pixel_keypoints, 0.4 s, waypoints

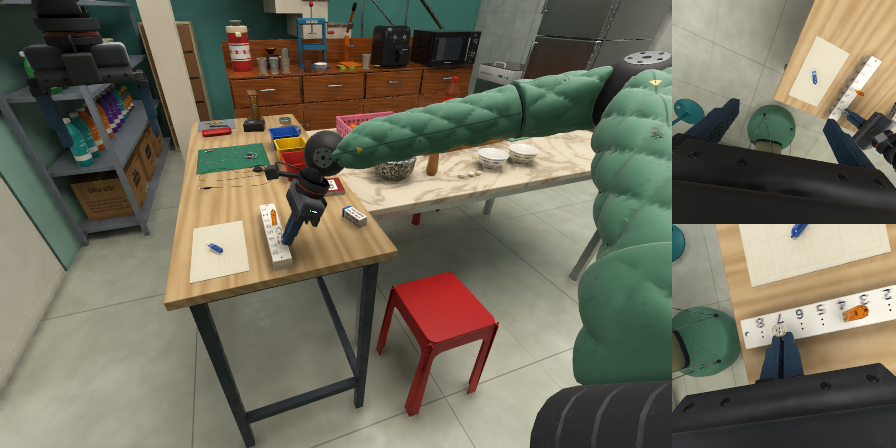R -107 32 685, -43 81 40, -32 -54 78, 3. L -356 -147 490, 0 82 57, 87 -27 40, 110. Camera 1259, 0 -82 -57

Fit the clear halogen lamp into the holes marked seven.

R472452501453527493450513509 L242232500322353500228371500
